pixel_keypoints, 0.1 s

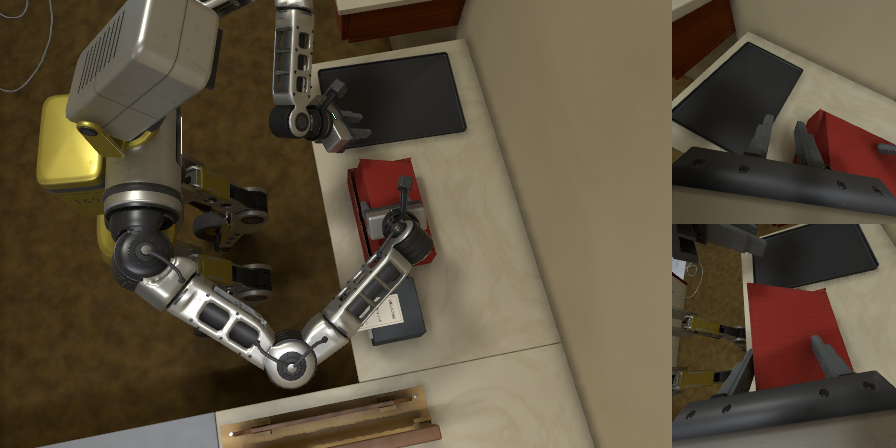R 101 -43 1141, -14 -36 92, 98 -19 8, 73. L 52 -210 1167, 66 -10 74, 44 85 -29, 30. Base. Camera 1204, -1 -32 -95

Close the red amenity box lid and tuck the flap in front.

R555504511521480512566466508 L485349500 B500500500
